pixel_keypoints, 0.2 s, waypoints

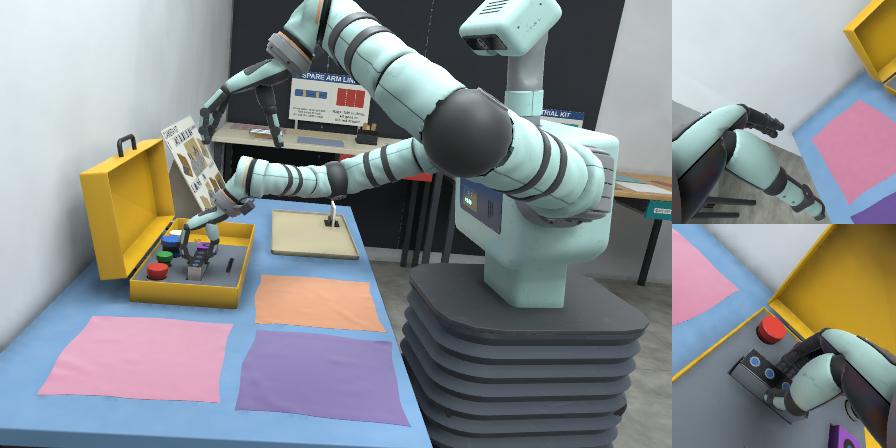R -282 72 1156, -9 98 17, -99 -7 -10, 20, tips 12 23 104, 17 56 105, 2 56 104. L -130 -120 790, -10 96 28, 98 5 19, 81, tips 13 10 103, 18 -89 104, 3 -90 105. Base. Camera 488, 11 -96 -28

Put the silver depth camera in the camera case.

R366465500369551499357550500t501524491i500484494m501490496 L412238500443375500371367500 B500500500
